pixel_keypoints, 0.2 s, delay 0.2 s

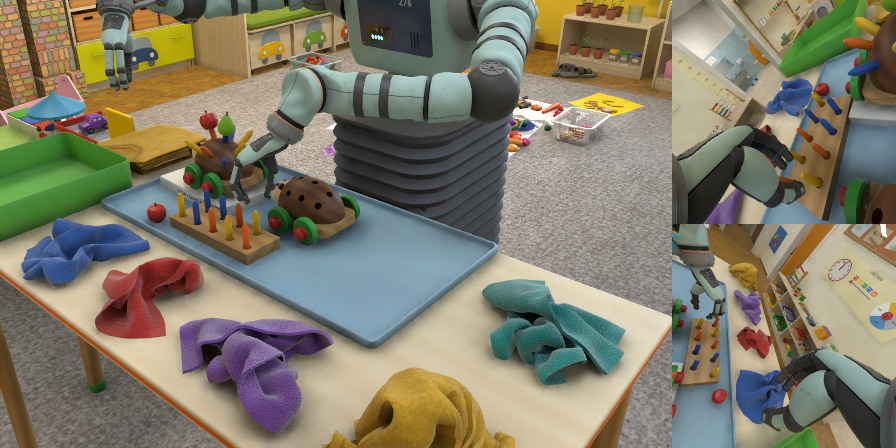R -381 -259 1209, 2 88 48, -2 48 -88, 32, tips 13 17 105, 20 61 105, 5 62 106. L -137 -52 1161, 1 88 47, 95 -16 28, 26, tips 13 -20 104, 20 -59 105, 5 -58 105. Base. Camera 609, -1 -88 -47

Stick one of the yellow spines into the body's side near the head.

R277182500293279498285290502t500500500i500499500m500500500 L416389516435481516407488515t500500500i500500501m500500500 B500500500
